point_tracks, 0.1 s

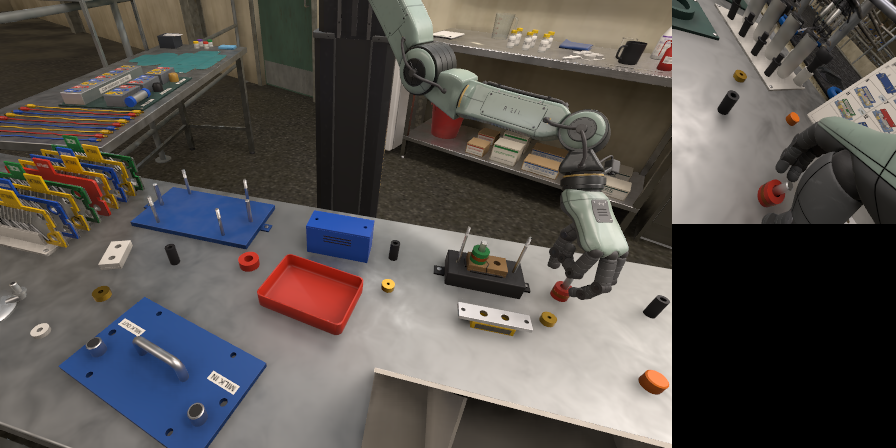R 444 97 649, -14 78 61, 18 63 -76, 51, tips 19 21 148, 30 91 150, 8 91 150, -13 49 80. Camera 518, 2 -79 -62
0: (607.5, 225.2, 0.576)
1: (555.4, 260.6, 0.676)
2: (581.2, 288.1, 0.623)
3: (0.019, 0.021, 0.148)
4: (0.030, 0.091, 0.150)
5: (0.008, 0.091, 0.150)
6: (-0.013, 0.049, 0.080)

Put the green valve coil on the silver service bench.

0: (610.5, 214.7, 0.563)
1: (556.9, 252.3, 0.664)
2: (583.8, 279.9, 0.610)
5: (0.008, 0.092, 0.149)
